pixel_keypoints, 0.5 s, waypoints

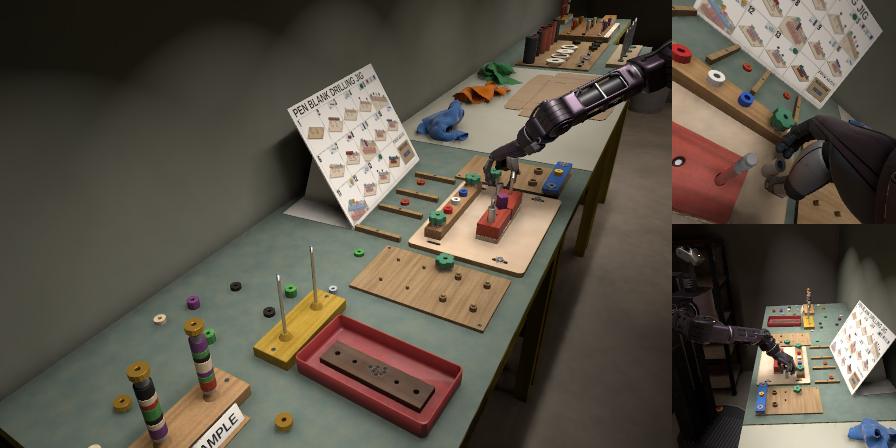R 392 -98 1225, 5 86 50, -73 -31 60, 30, tips 12 18 105, 20 61 105, 6 61 105, -8 34 55, -18 33 50. Base. Camera 588, -5 -86 -51

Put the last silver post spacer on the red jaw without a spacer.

R668373505669446508655440502t500506500i500491500m499491500r500500500l500500499 B500500500
